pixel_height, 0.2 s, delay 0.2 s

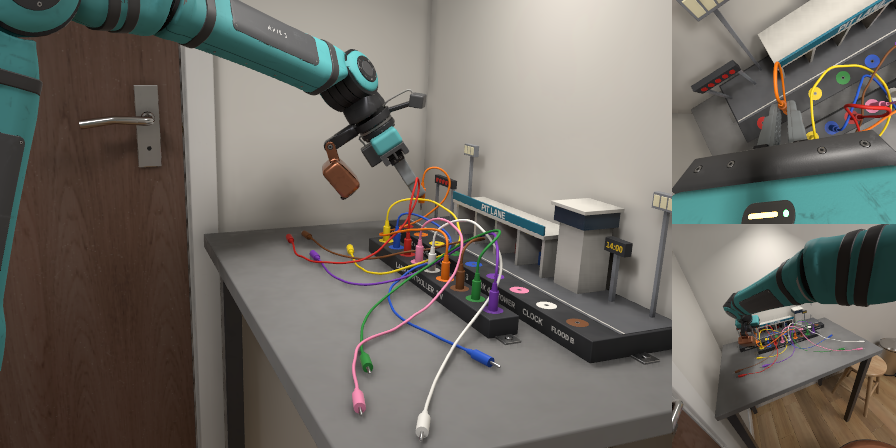R 145 231 1145, 56 83 1, 3 -1 -100, 10. Camera 342, 0 25 97, 100 -1 0

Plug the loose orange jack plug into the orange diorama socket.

R415220053500500499490
